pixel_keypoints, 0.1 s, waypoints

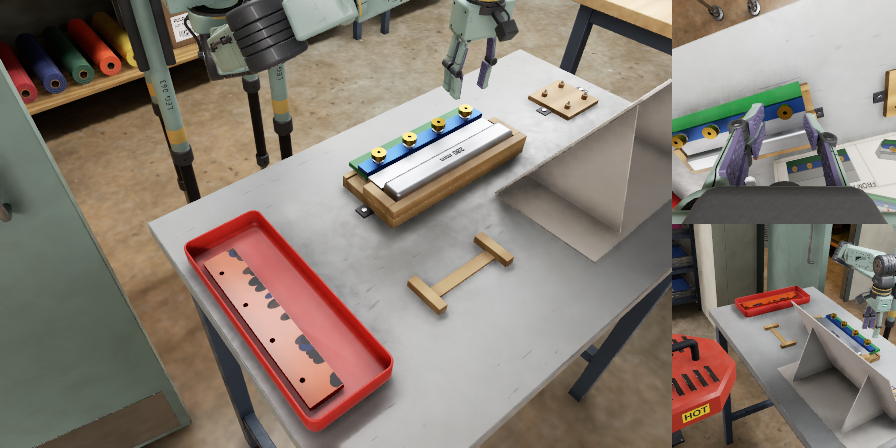R 235 -254 907, 1 69 73, 94 -26 23, 50. Base. Camera 603, -1 -69 -73

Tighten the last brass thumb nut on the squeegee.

R638151487608259488643247488 B499500500
